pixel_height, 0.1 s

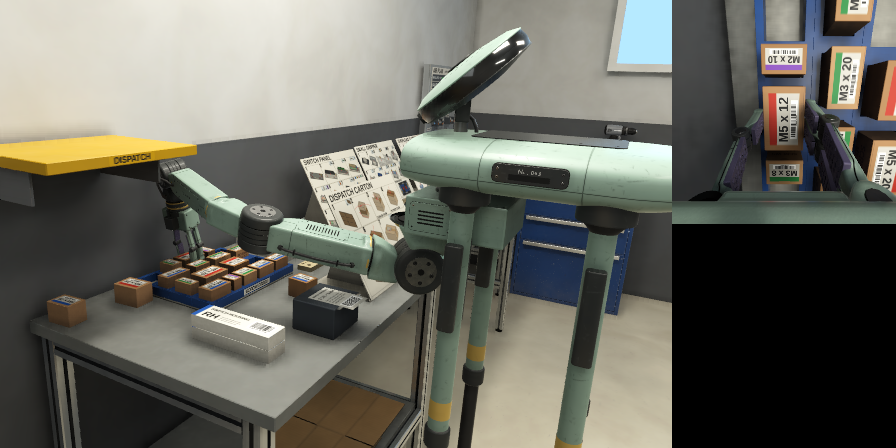R -400 496 1440, 10 98 18, 87 0 -49, 47. Base. Camera 553, 1 26 97, 100 -4 0

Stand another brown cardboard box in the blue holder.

R188254056500500500510 B500500500
